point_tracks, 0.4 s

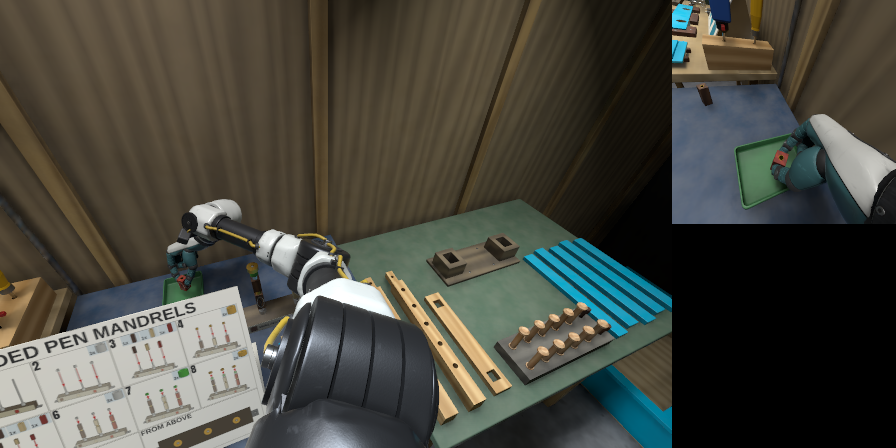R -402 144 794, -14 94 31, -95 -22 24, 6, tips 15 32 125, 16 61 125, 6 45 62, -10 43 56, -22 42 51. Base. Head -81 39. Camera 1496, 2 -77 -64
0: (181.2, 235.5, 0.756)
1: (186.2, 279.2, 0.790)
2: (178.0, 276.5, 0.797)
3: (0.015, 0.032, 0.125)
4: (0.016, 0.061, 0.125)
5: (0.006, 0.045, 0.062)
6: (-0.010, 0.043, 0.056)
7: (-0.022, 0.042, 0.051)
base: (0.000, 0.000, 0.000)
head: (-1.410, 0.684)

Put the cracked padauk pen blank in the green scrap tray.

0: (181.8, 236.3, 0.758)
1: (185.9, 279.5, 0.793)
2: (179.7, 277.5, 0.798)
3: (0.016, 0.042, 0.122)
4: (0.017, 0.051, 0.122)
5: (0.006, 0.045, 0.063)
6: (-0.011, 0.043, 0.055)
base: (0.000, 0.000, 0.001)
